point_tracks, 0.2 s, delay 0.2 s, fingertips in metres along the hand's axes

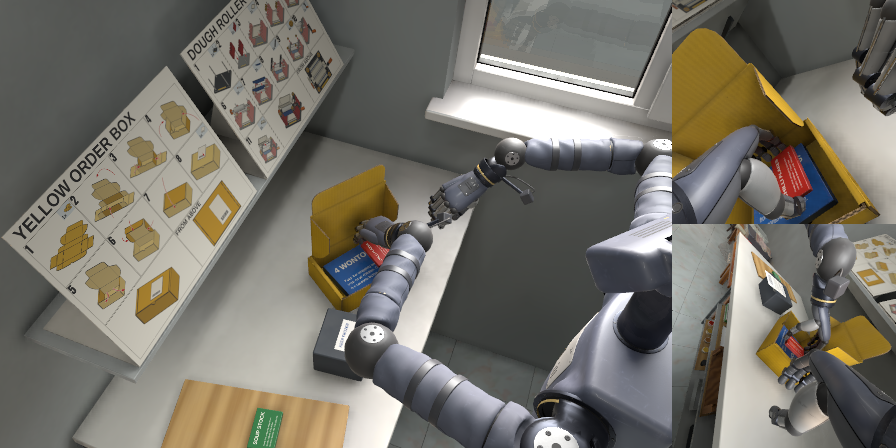R 273 -10 1575, -23 51 83, -82 35 -44, 32, tips 15 23 124, 21 70 125, 4 70 126, -13 71 122, -27 73 109. L 104 57 1546, -8 56 82, 55 72 -44, 70, tips 16 -5 124, 21 -90 125, 4 -89 125, -13 -86 122, -27 -87 110. Base. Camera 1286, 0 -65 -76
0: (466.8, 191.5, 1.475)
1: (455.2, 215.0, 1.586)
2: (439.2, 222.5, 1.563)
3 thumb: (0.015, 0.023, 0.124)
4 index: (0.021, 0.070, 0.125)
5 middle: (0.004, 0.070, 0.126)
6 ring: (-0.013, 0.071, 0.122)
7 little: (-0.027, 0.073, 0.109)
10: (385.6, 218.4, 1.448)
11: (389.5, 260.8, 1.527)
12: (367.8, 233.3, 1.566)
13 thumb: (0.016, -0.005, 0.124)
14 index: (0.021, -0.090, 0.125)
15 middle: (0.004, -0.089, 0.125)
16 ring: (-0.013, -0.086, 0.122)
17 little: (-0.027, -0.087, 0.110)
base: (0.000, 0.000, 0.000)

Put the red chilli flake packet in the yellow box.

0: (466.8, 191.6, 1.475)
1: (455.2, 215.0, 1.586)
2: (439.1, 222.6, 1.563)
3 thumb: (0.015, 0.024, 0.124)
4 index: (0.021, 0.071, 0.126)
5 middle: (0.004, 0.070, 0.125)
10: (383.7, 227.2, 1.474)
11: (385.8, 266.1, 1.557)
12: (368.0, 243.1, 1.590)
13 thumb: (0.016, -0.008, 0.124)
14 index: (0.021, -0.088, 0.125)
15 middle: (0.004, -0.088, 0.125)
16 ring: (-0.013, -0.085, 0.122)
